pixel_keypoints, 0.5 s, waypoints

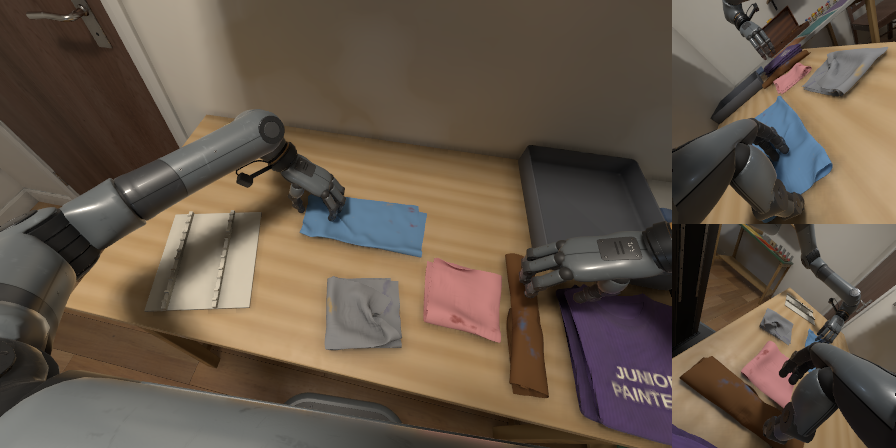R 356 108 496, 1 57 82, -97 -19 14, 60, tips 17 9 124, 27 84 125, 6 85 125, -16 85 121. L -44 -31 702, 5 58 81, -97 -16 17, 57, tips 17 -10 123, 27 -84 124, 6 -84 124, -16 -84 121. Base. Head 8 55. Camera 580, 0 -57 -82

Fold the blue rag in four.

R771545500742605501694590499t500500500i500500500m500500500r500500500 L474427513463478512497486511t500499500i500500500m500500500r500500500
